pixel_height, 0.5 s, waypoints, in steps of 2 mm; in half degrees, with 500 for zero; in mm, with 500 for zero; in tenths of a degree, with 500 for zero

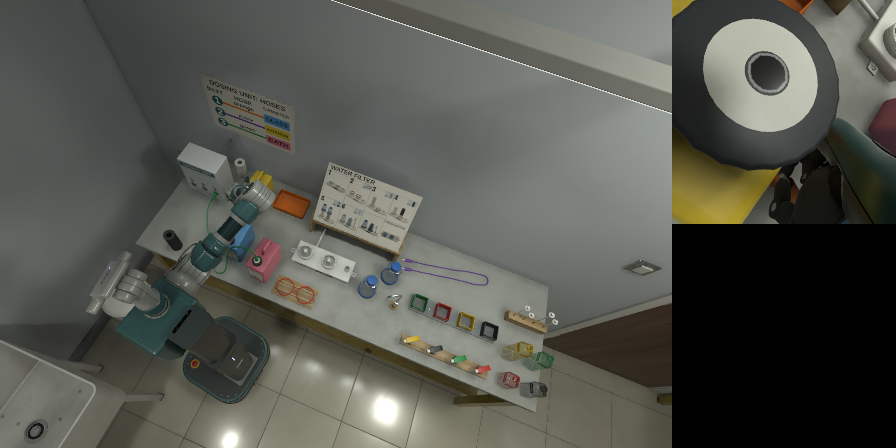R -298 1585 848, -41 90 11, 86 43 -27, 0, tips 18 36 106, 19 54 107, 6 45 62, -10 43 56, -22 41 51. Base. Camera 1631, 8 88 46, 100 -9 0

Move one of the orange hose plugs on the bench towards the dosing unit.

R231212013515490472500t500503499i501495497m500500500r500500500l500500500 B500500500
